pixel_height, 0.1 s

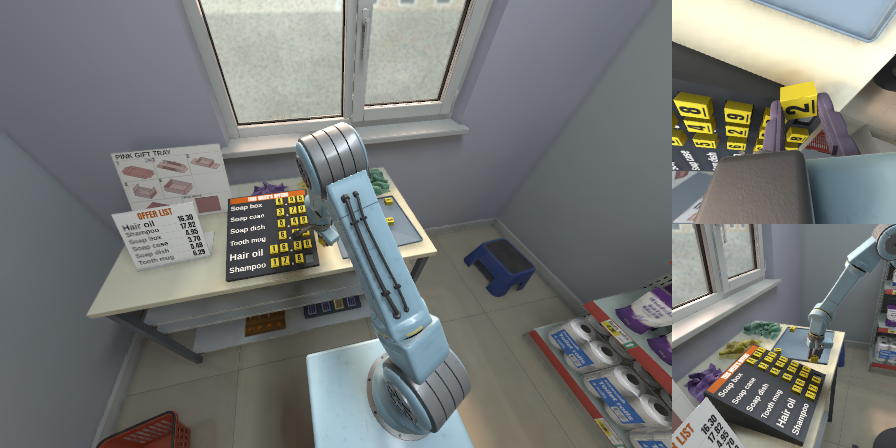R -56 646 545, -4 98 19, 67 17 -72, 32. Camera 732, 0 73 69, 100 0 0

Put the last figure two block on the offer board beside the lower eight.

R316239088502519504469
